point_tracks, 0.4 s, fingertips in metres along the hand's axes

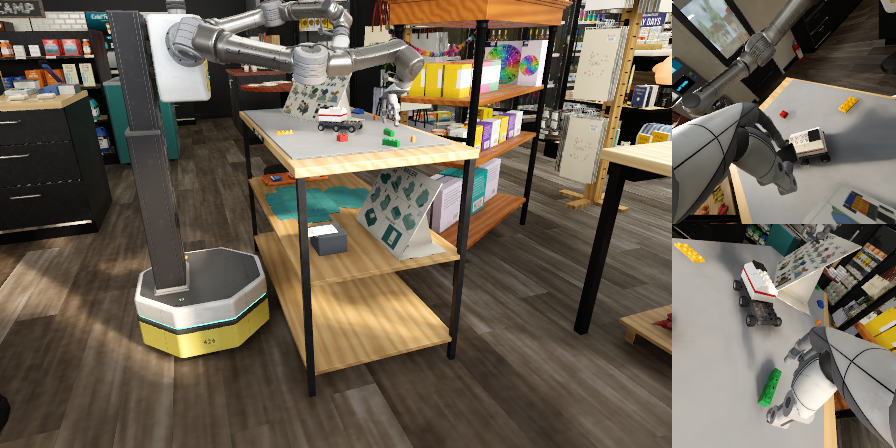R 198 -379 1579, 2 92 38, -31 -36 88, 51, tips 11 5 134, 16 97 135, 7 47 81, -11 44 72. L 5 -611 1741, 1 93 38, 3 -38 93, 13, tips 16 -31 123, 18 -71 124, 7 -48 68, -11 -46 61. Base. Camera 1167, -2 -92 -38
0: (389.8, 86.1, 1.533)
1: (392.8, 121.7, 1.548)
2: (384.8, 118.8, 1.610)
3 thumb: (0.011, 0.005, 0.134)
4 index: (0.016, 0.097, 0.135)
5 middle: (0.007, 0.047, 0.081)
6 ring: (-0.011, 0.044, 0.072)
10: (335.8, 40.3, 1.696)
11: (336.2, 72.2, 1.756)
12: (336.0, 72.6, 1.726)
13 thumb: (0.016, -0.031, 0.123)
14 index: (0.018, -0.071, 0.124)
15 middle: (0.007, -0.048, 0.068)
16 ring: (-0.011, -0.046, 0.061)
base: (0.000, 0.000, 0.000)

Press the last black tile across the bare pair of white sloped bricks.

0: (389.8, 86.3, 1.533)
1: (392.9, 121.8, 1.547)
2: (384.8, 118.9, 1.610)
5 middle: (0.006, 0.047, 0.080)
6 ring: (-0.010, 0.043, 0.071)
10: (338.2, 56.8, 1.647)
11: (339.1, 89.2, 1.701)
12: (338.2, 89.6, 1.683)
13 thumb: (0.017, -0.039, 0.120)
14 index: (0.020, -0.062, 0.121)
15 middle: (0.007, -0.048, 0.069)
16 ring: (-0.011, -0.045, 0.061)
